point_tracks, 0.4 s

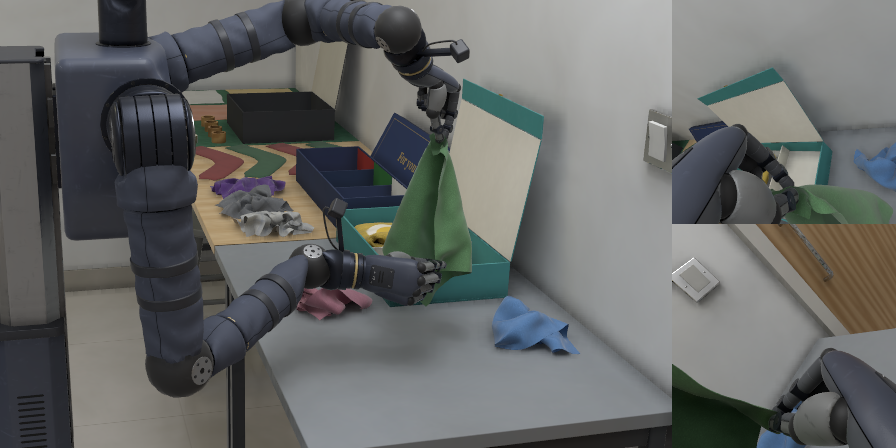R 172 70 1736, 73 -5 68, 67 25 -70, 0, tips 14 40 126, 17 50 125, 6 45 63, -10 43 56, -22 42 51. L 177 -150 1739, 3 93 37, -61 31 -73, 0, tips 16 -42 123, 16 -54 124, 7 -45 63, -10 -43 56, -22 -42 51. Base. Camera 1556, 2 -95 -31
0: (387.3, 270.6, 1.655)
1: (432.7, 263.0, 1.743)
2: (441.5, 266.3, 1.729)
3: (0.014, 0.040, 0.126)
4: (0.017, 0.050, 0.125)
5: (0.006, 0.045, 0.063)
6: (-0.010, 0.043, 0.056)
7: (-0.022, 0.042, 0.051)
10: (440.7, 63.8, 1.694)
11: (437.1, 135.4, 1.731)
12: (443.4, 132.4, 1.746)
13: (0.016, -0.042, 0.123)
14: (0.016, -0.054, 0.124)
15: (0.007, -0.045, 0.063)
16: (-0.010, -0.043, 0.056)
17: (-0.022, -0.042, 0.051)
base: (0.000, 0.000, 0.000)

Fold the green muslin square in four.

0: (387.2, 271.5, 1.652)
1: (432.7, 263.9, 1.740)
2: (441.5, 267.1, 1.726)
3: (0.017, 0.063, 0.118)
4: (0.021, 0.031, 0.117)
5: (0.006, 0.044, 0.063)
6: (-0.011, 0.043, 0.056)
7: (-0.021, 0.041, 0.052)
10: (440.6, 63.6, 1.694)
11: (436.9, 135.3, 1.731)
12: (443.3, 132.2, 1.746)
13: (0.017, -0.053, 0.118)
14: (0.019, -0.042, 0.119)
15: (0.007, -0.044, 0.064)
